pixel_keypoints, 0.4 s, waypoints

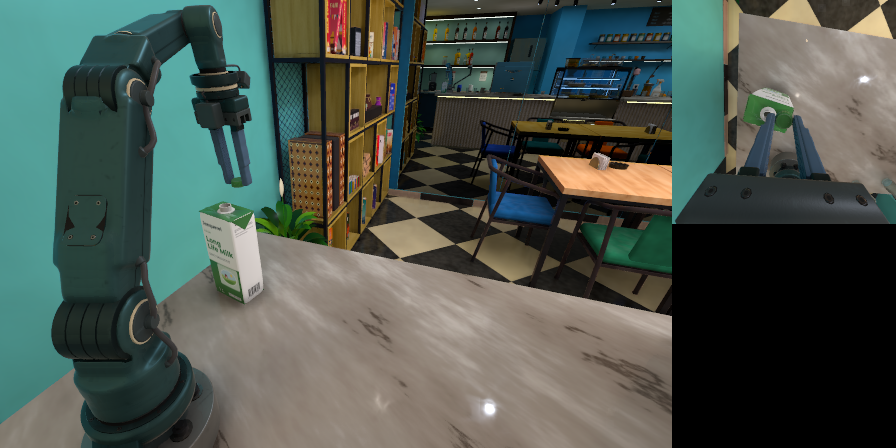R -179 -85 558, 4 85 53, 95 14 -29, 26. Camera 1406, 0 -89 -45

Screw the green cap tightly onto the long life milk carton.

R370325503379429486388431502
